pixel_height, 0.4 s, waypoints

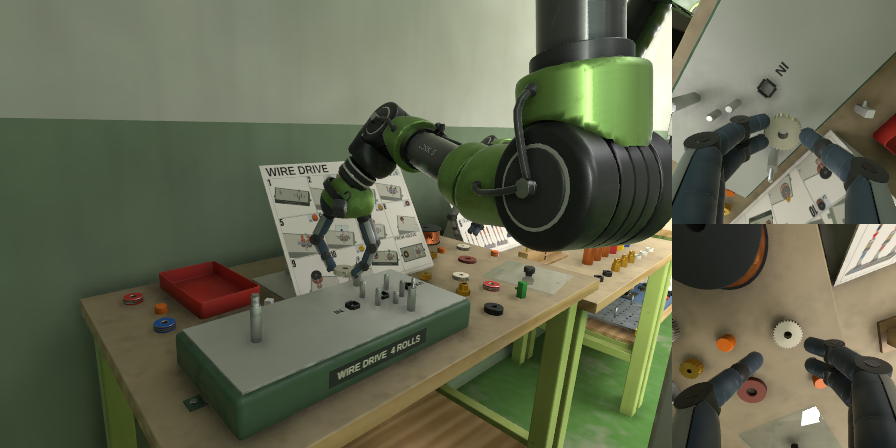R 385 300 1177, 0 100 0, 91 0 41, 41, tips 0 -30 146, 12 28 146, -12 28 146. L 21 241 682, -1 100 0, -96 -1 27, 29, tips 0 24 145, 12 -22 146, -12 -22 147. Base. Camera 360, 1 24 97, 100 -3 0

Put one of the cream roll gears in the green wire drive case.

R465229060500500500501t500501500i500500500m500500500 L397265118499518497485t500491497i500508497m500509498 B500500500
